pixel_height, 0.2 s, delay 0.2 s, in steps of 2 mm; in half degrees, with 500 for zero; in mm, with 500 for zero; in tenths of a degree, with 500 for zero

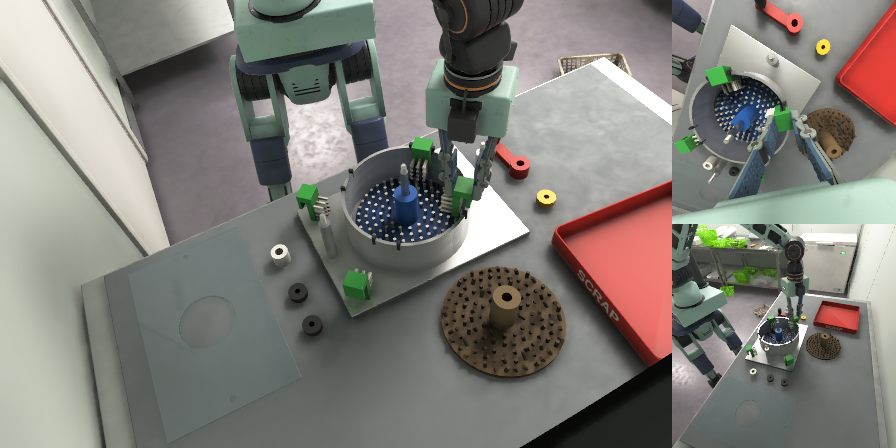R 98 584 490, 0 100 0, 94 0 -35, 25. Base. Camera 1578, -12 80 59, 99 14 0

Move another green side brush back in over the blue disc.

R467182497500500500491 B500500500
